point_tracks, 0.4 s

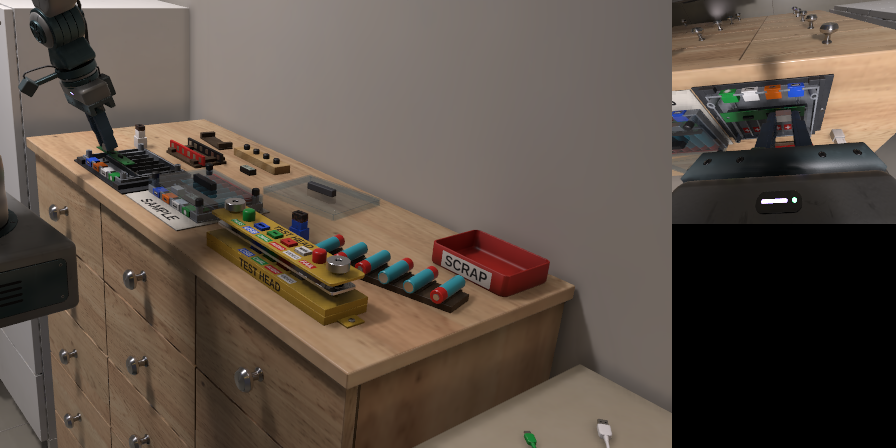R -419 -152 1358, 20 81 55, -62 -33 71, 21. Base. Camera 1336, 7 -93 -36
0: (80.5, 79.4, 1.292)
1: (110.4, 142.6, 1.343)
2: (101.3, 137.0, 1.372)
base: (0.000, 0.000, 0.000)

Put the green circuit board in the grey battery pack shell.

0: (80.5, 87.7, 1.297)
1: (107.9, 148.8, 1.355)
2: (103.4, 146.0, 1.370)
